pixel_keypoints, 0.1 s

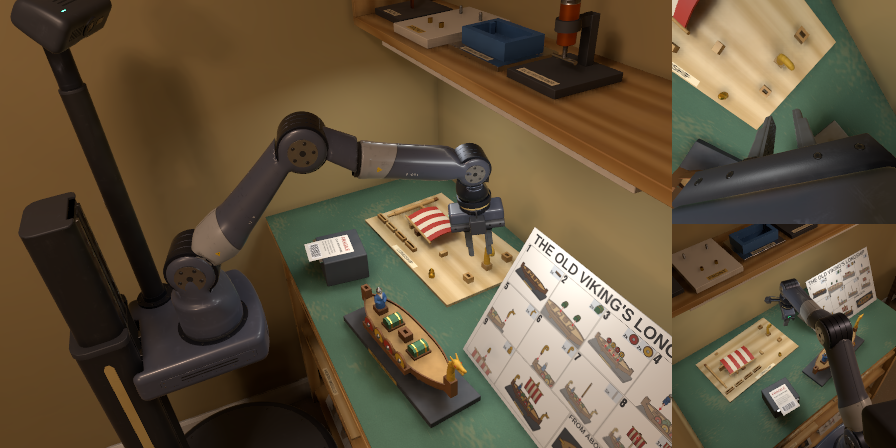R 321 55 1220, 24 78 58, 97 -13 -23, 27. Base. Camera 891, -12 -82 -56

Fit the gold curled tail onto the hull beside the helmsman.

R642463516634530512655523518 B500500500
